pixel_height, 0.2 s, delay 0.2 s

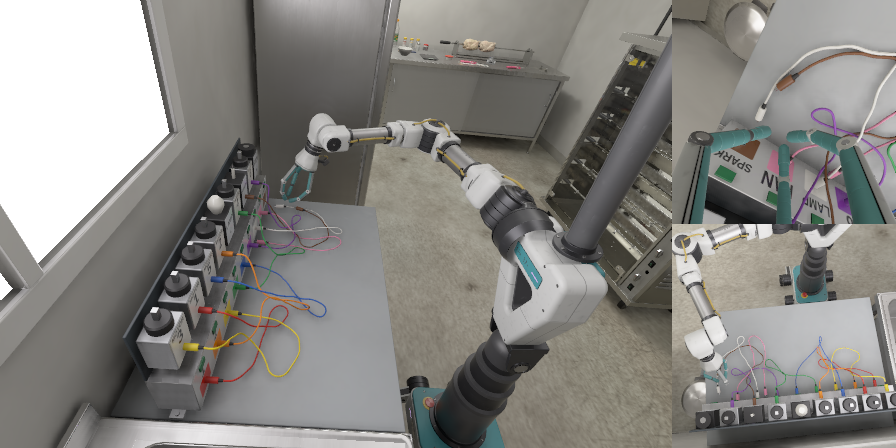R -110 699 1033, -38 92 -5, 8 -2 -100, 19, tips 0 -26 199, 9 6 200, -10 6 200. Base. Camera 781, 6 61 79, 100 -9 0

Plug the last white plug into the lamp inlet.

R284196060501495500501t500500499i499500500m500500500 B500500500
